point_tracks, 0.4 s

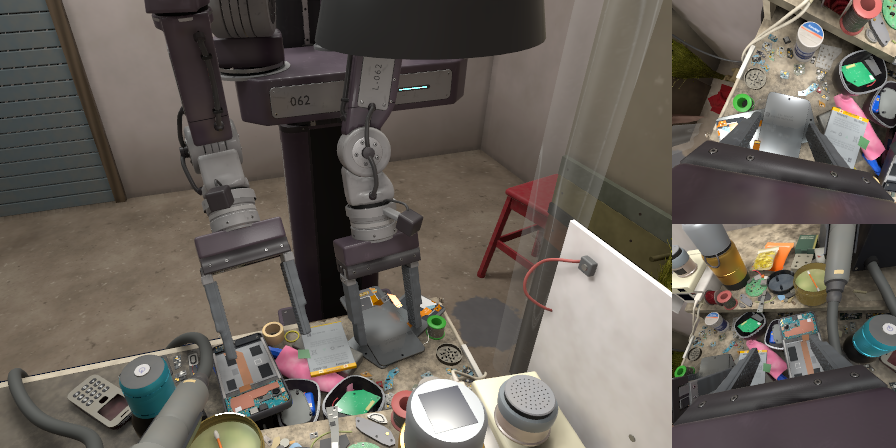R -87 144 566, 29 95 -11, -91 25 -32, 85. L 77 152 659, 16 96 25, -93 22 -28, 78. Camera 504, -4 -84 -53
0: (241.2, 245.8, 0.579)
1: (305.3, 322.7, 0.583)
2: (225.8, 349.7, 0.549)
10: (375.9, 249.1, 0.630)
11: (356.3, 335.1, 0.645)
12: (415.9, 316.0, 0.673)

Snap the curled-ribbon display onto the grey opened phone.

0: (241.6, 261.0, 0.580)
1: (305.7, 337.7, 0.583)
2: (226.2, 365.6, 0.550)
10: (379.5, 230.3, 0.614)
11: (359.6, 318.8, 0.630)
12: (420.0, 299.6, 0.659)
